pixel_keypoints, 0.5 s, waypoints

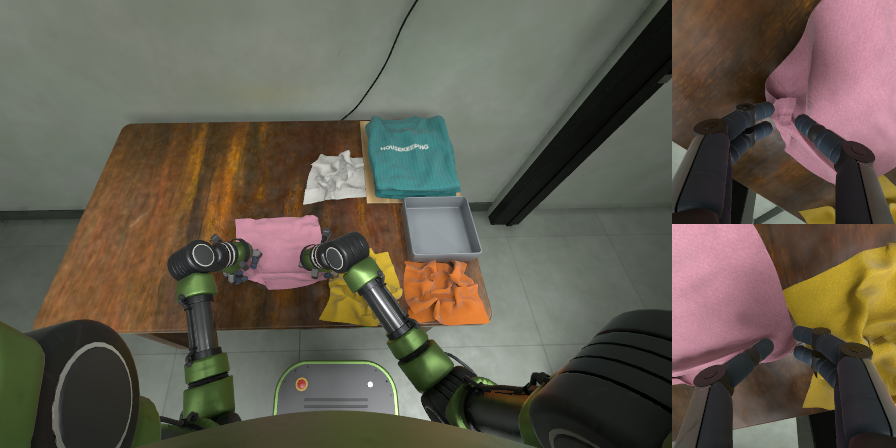R -42 130 866, 2 36 93, 98 15 -8, 20, tips 0 -20 145, 12 17 147, -12 17 146. L -250 131 865, 0 44 90, 71 -64 31, 22, tips 0 20 146, 12 -18 146, -12 -19 147. Base. Head 0 60. Camera 859, 0 -50 -87

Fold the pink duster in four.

R481549484474563487495568485t500490499i500511499m500511500 L395544483416555489399577482t500509500i500490501m500491500 B500500500 E501500
